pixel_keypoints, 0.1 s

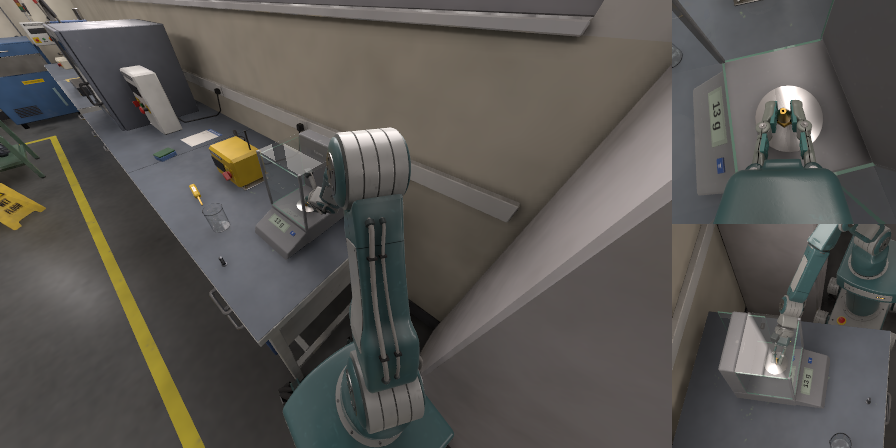R -110 -91 832, -47 -9 88, 82 -42 40, 14. Camera 664, 0 -69 -72

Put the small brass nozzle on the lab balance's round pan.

R483462500468464503472461497
